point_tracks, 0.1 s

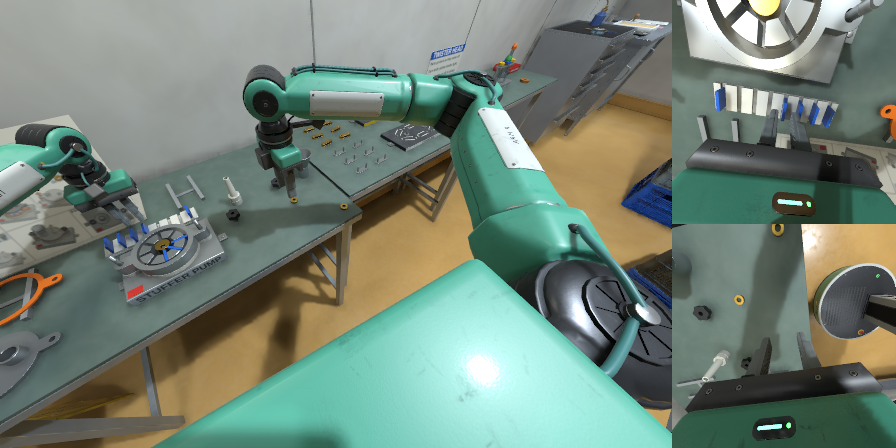R -119 -90 544, 0 64 77, 60 62 -51, 38. L -531 -15 584, 0 65 76, -80 46 -39, 18. Base. Camera 522, 0 -64 -77
0: (275.9, 140.6, 0.451)
1: (280.3, 179.8, 0.559)
2: (291.9, 192.6, 0.529)
10: (93.4, 180.7, 0.493)
11: (122.9, 220.4, 0.577)
12: (139.7, 213.9, 0.591)
base: (0.000, 0.000, 0.000)

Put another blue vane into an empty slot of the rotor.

0: (276.0, 140.6, 0.451)
1: (280.3, 179.8, 0.558)
2: (291.9, 192.6, 0.529)
10: (98.5, 185.2, 0.511)
11: (126.3, 222.9, 0.595)
12: (142.5, 216.5, 0.610)
